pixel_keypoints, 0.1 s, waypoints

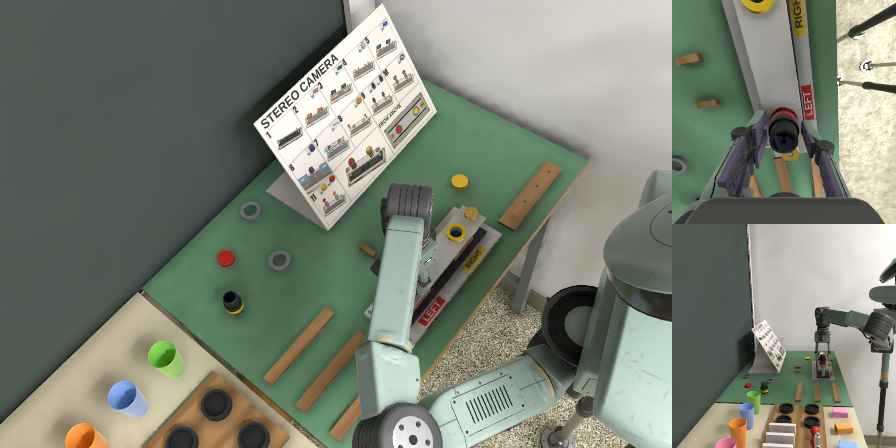R 144 102 1205, 11 53 84, 63 62 -48, 45. Base. Camera 2007, -11 -53 -84

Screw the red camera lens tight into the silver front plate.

R573531500565568496584588505 B500500500
